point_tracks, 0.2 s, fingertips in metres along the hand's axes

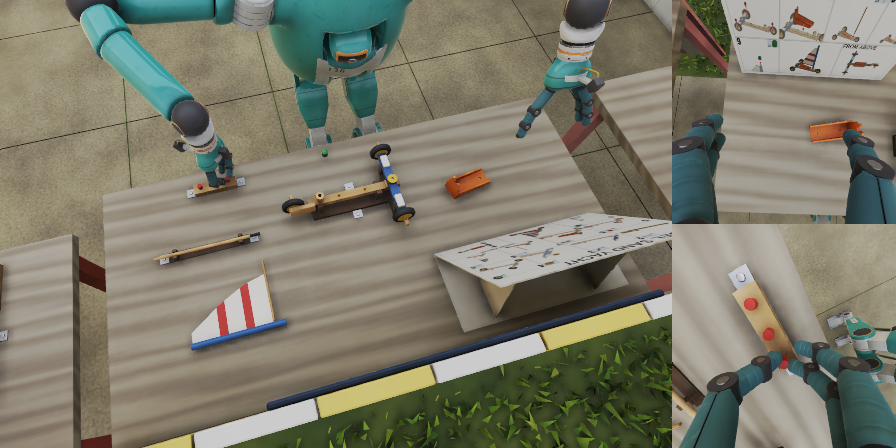R -289 -121 1003, 1 39 92, 16 -91 38, 8, tips 0 -10 145, 12 19 147, -12 11 147. L 479 -220 862, 11 73 67, -97 24 -10, 126, tips 0 75 145, 12 -74 147, -12 -74 147. Base. Camera 1715, 0 -39 -92
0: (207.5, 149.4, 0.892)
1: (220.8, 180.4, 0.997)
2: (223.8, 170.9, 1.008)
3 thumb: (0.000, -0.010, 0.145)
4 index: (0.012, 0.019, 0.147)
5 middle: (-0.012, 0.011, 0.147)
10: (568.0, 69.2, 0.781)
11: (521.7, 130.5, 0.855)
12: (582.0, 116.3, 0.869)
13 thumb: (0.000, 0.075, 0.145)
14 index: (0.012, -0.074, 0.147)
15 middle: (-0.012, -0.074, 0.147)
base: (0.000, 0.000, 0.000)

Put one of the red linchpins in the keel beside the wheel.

0: (207.7, 145.6, 0.875)
1: (221.6, 176.2, 0.981)
2: (223.7, 169.3, 0.989)
3 thumb: (0.000, -0.005, 0.144)
4 index: (0.012, 0.019, 0.146)
5 middle: (-0.012, 0.003, 0.145)
10: (568.0, 69.3, 0.781)
11: (521.7, 130.6, 0.855)
12: (582.0, 116.4, 0.869)
